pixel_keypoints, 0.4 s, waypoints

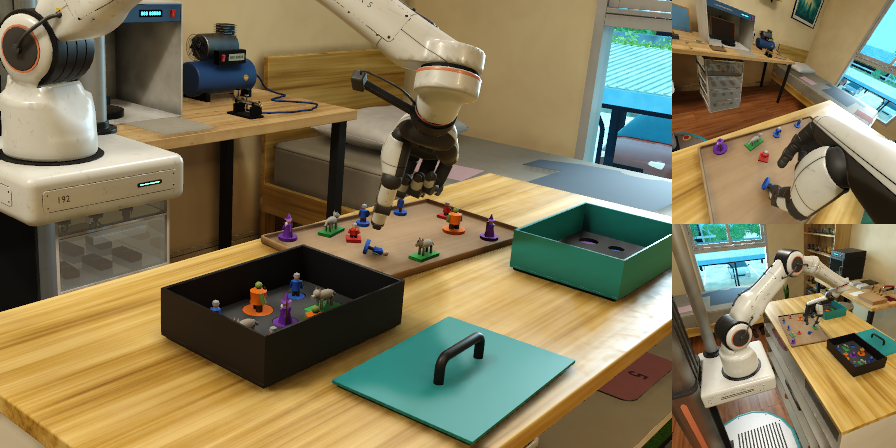R 73 -20 1334, -32 89 34, 18 -29 94, 17, tips 21 39 176, 26 92 178, 4 62 106, -14 57 94, -30 56 85. Base. Camera 1314, 6 -95 -31

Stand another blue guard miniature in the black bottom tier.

R574430512541533512544522512t500500500i503501500m497500500l500500500 B500500500
